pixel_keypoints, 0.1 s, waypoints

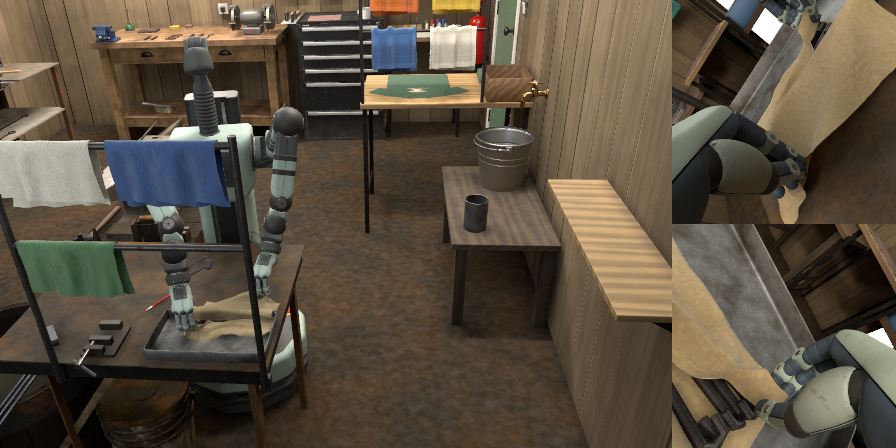R -391 272 1566, 4 87 49, 23 46 -85, 10, tips 13 28 104, 18 51 106, 3 51 105, -10 50 102. L -217 198 1685, 1 93 38, 28 -37 89, 0, tips 15 -40 104, 18 -46 106, 5 -36 104, -10 -38 102. Base. Camera 1724, -4 -88 -47

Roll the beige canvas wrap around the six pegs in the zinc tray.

R347594501355645498355652504t500511496i499492497m500497499r500496500 L422544500426598500423603500t502474486i498521490m500506496r500500500 B500500500
